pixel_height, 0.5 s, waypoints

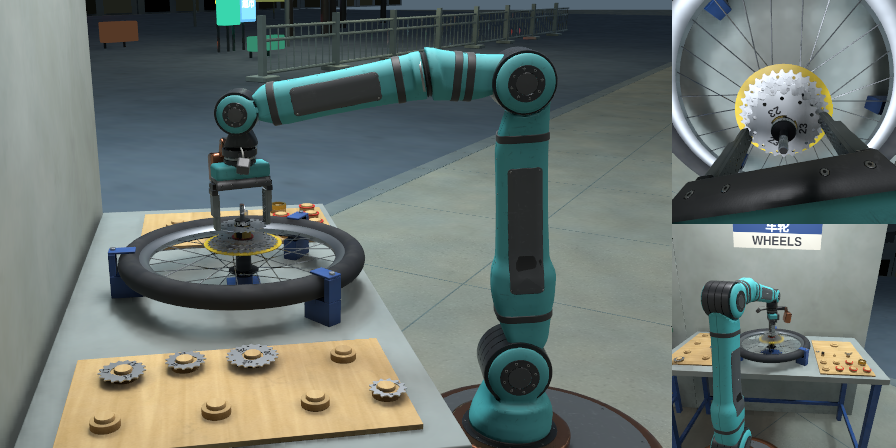R -189 455 1556, 1 100 0, -91 1 -41, 94. Camera 601, 0 28 96, 100 0 0

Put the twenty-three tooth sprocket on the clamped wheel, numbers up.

R242230125500500500492
